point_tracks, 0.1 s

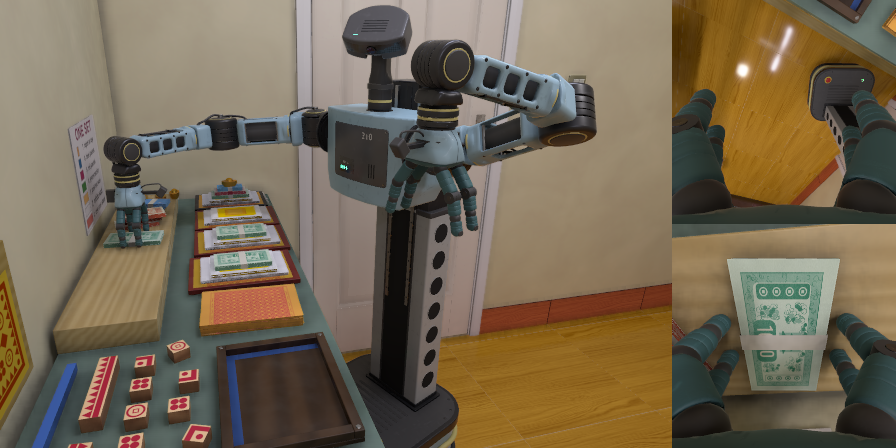R -522 29 1237, -1 94 34, 20 34 -92, 90, tips 19 -53 131, 19 53 131, -19 53 131, -19 -53 131. L 146 -17 745, -1 94 34, -64 -27 72, 112, tips 19 66 131, 19 -66 131, -19 -66 131, -19 66 131. Base. Camera 472, 1 -94 -34
0: (127.8, 189.9, 1.195)
1: (137.9, 227.0, 1.287)
2: (129.9, 242.3, 1.186)
3: (0.019, -0.053, 0.131)
4: (0.019, 0.053, 0.131)
5: (-0.019, 0.053, 0.131)
6: (-0.019, -0.053, 0.131)
10: (435.0, 135.4, 0.703)
11: (397.6, 202.1, 0.792)
12: (463.7, 223.7, 0.697)
13: (0.019, 0.066, 0.131)
14: (0.019, -0.066, 0.131)
15: (-0.019, -0.066, 0.131)
16: (-0.019, 0.066, 0.131)
base: (0.000, 0.000, 0.000)

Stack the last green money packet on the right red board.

0: (127.8, 189.9, 1.195)
1: (137.3, 228.0, 1.280)
2: (130.5, 241.1, 1.193)
3: (0.019, -0.041, 0.131)
4: (0.019, 0.041, 0.131)
5: (-0.019, 0.042, 0.131)
6: (-0.019, -0.042, 0.131)
10: (435.1, 135.3, 0.704)
11: (397.7, 202.1, 0.792)
12: (463.7, 223.6, 0.697)
